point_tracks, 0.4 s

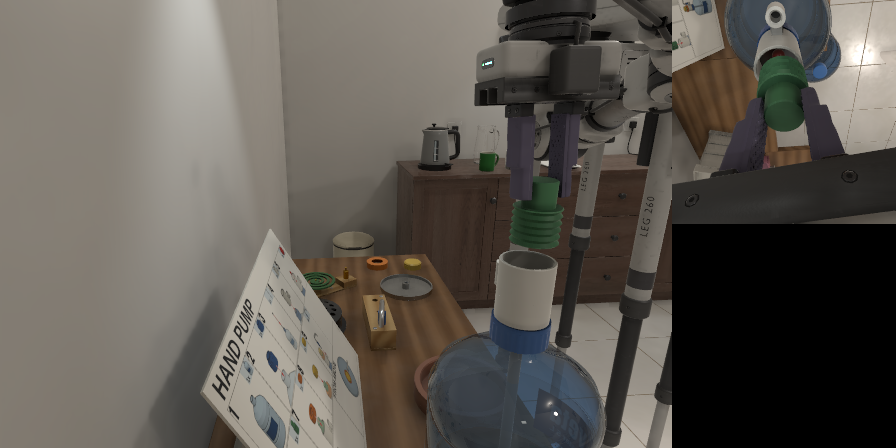R 188 -36 402, 4 98 20, 98 -8 20, 29. Base. Camera 504, -2 -95 -31
0: (546.4, 45.4, 0.378)
1: (515.4, 185.7, 0.397)
2: (562.4, 182.2, 0.407)
base: (0.000, 0.000, 0.000)

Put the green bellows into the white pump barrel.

0: (539.3, 69.6, 0.382)
1: (510.9, 206.9, 0.402)
2: (553.7, 203.3, 0.411)
